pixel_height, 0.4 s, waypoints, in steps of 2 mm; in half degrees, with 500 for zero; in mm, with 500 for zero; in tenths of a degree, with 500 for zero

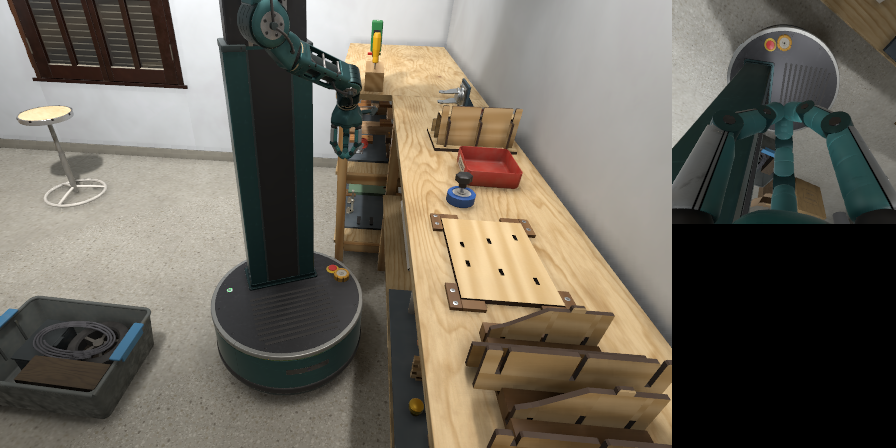R 41 496 1109, 0 100 0, -5 0 -100, 0, tips 0 -8 152, 7 4 153, -7 4 153. Base. Camera 1244, 1 56 83, 100 -3 0

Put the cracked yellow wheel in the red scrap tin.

R344153374500501500531t500479506i521512506m479512506 B500500500
